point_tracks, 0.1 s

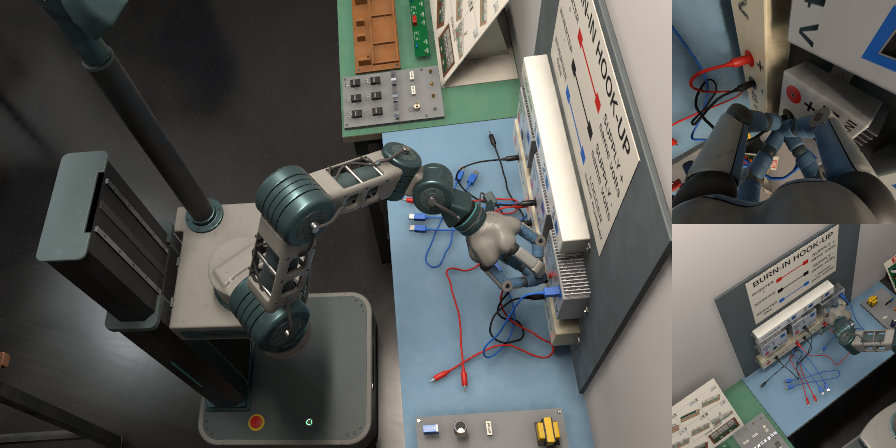R 369 94 1242, 76 59 25, 24 10 -97, 8, tips 0 -16 154, 6 0 149, 0 11 152, -10 0 152. Base. Camera 1377, -16 -47 -87
0: (489.7, 235.6, 1.213)
1: (532.1, 272.9, 1.256)
2: (540.0, 275.5, 1.229)
3: (0.000, -0.016, 0.154)
4: (0.006, 0.000, 0.149)
5: (0.000, 0.011, 0.152)
6: (-0.010, 0.000, 0.152)
base: (0.000, 0.000, 0.000)

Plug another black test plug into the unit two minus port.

0: (491.2, 234.9, 1.213)
1: (535.1, 272.1, 1.252)
2: (540.8, 274.0, 1.233)
3: (0.000, -0.007, 0.149)
4: (-0.001, 0.000, 0.144)
5: (0.000, -0.001, 0.144)
6: (0.002, 0.000, 0.143)
